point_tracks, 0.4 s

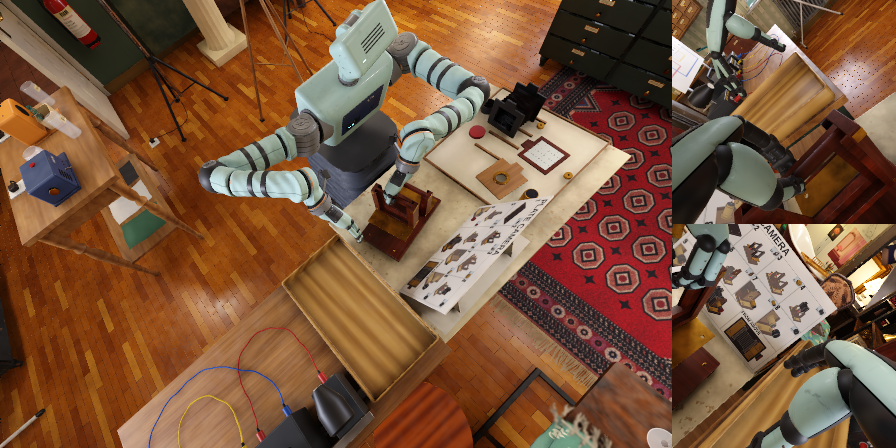R 30 14 862, 20 40 89, 76 51 -40, 81, tips 13 -10 103, 18 89 104, 3 90 105. L 174 -79 905, 20 39 90, 60 -78 20, 4, tips 13 -30 104, 19 -47 105, 8 -46 105. Base. Camera 1037, -20 -40 -89
0: (337.5, 209.6, 0.755)
1: (332.4, 219.1, 0.883)
2: (359.4, 237.3, 0.842)
3: (0.013, -0.010, 0.103)
4: (0.018, 0.089, 0.104)
5: (0.003, 0.090, 0.105)
10: (391.3, 175.4, 0.797)
11: (394.9, 193.7, 0.908)
12: (390.5, 199.8, 0.903)
13: (0.013, -0.030, 0.104)
14: (0.019, -0.047, 0.105)
15: (0.008, -0.046, 0.105)
base: (0.000, 0.000, 0.000)

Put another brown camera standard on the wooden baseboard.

0: (337.4, 209.6, 0.755)
1: (332.2, 219.1, 0.883)
2: (359.2, 237.4, 0.842)
10: (391.7, 183.7, 0.836)
11: (394.7, 200.8, 0.946)
12: (391.1, 205.7, 0.941)
13: (0.016, -0.056, 0.092)
14: (0.017, -0.034, 0.100)
15: (0.004, -0.034, 0.097)
